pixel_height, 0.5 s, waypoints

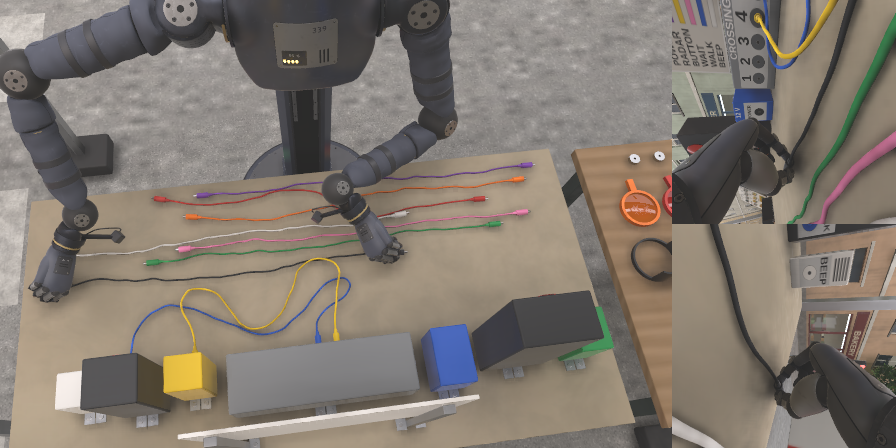R -644 1257 348, -71 68 -18, 17 -8 -98, 0, tips 12 37 123, 19 58 125, 6 43 71, -10 40 63, -21 39 56. L 173 1258 453, 73 68 1, -10 9 99, 1, tips 13 -34 124, 18 -56 125, 6 -43 71, -10 -40 63, -21 -39 57. Base. Camera 1274, 2 92 39, 100 -2 0

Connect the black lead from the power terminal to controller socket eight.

R059287062502472504501t505509498i498490497m500500495r500500495l500501497 L399248055503524496499t505489498i500511496m500500495r500500495l500499496 B500500500
